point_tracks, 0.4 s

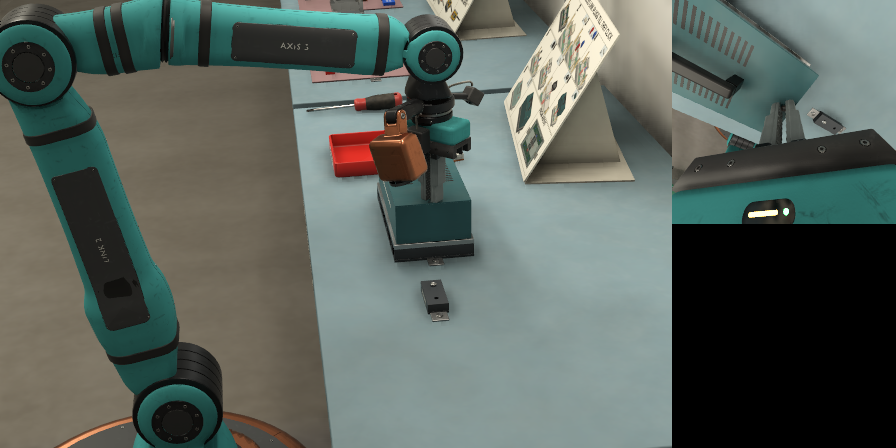R 145 -48 1638, 5 90 43, 77 24 -60, 7. Base. Camera 782, -5 -90 -43
0: (429.7, 116.3, 1.586)
1: (423.7, 189.1, 1.646)
2: (438.5, 193.1, 1.629)
base: (0.000, 0.000, 0.000)

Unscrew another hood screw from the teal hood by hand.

0: (429.7, 116.2, 1.586)
1: (424.7, 192.2, 1.636)
2: (436.9, 189.9, 1.641)
